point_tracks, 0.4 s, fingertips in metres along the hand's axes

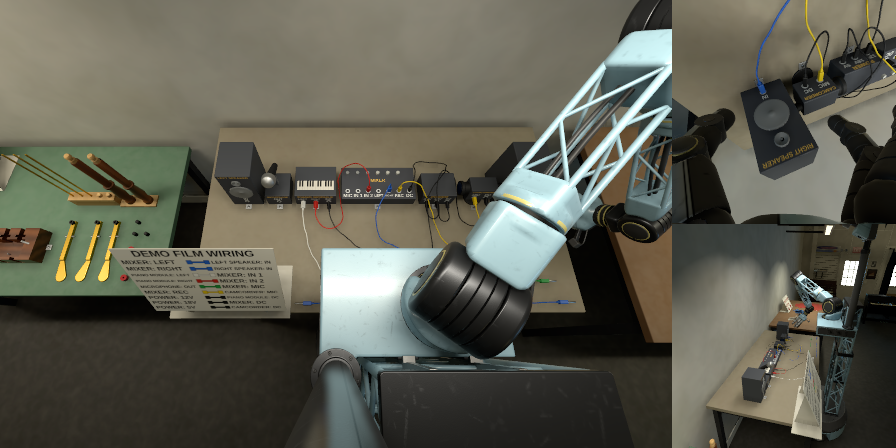R 674 -53 988, -26 -16 95, -91 -29 -30, 118, tips 0 -74 176, 30 124 157, 0 67 178, -30 124 157. Base. Head 0 69. Camera 1105, 0 -36 -93
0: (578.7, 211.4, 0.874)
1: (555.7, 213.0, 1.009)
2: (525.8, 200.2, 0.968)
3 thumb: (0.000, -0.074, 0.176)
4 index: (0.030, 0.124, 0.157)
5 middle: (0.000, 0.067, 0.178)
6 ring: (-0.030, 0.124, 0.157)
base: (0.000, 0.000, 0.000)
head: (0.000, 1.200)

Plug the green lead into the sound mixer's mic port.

0: (575.2, 224.5, 0.881)
1: (555.8, 218.8, 1.007)
2: (533.2, 203.6, 0.979)
3 thumb: (0.000, -0.062, 0.176)
5 middle: (0.000, 0.049, 0.178)
6 ring: (-0.030, 0.124, 0.158)
head: (0.000, 1.198)
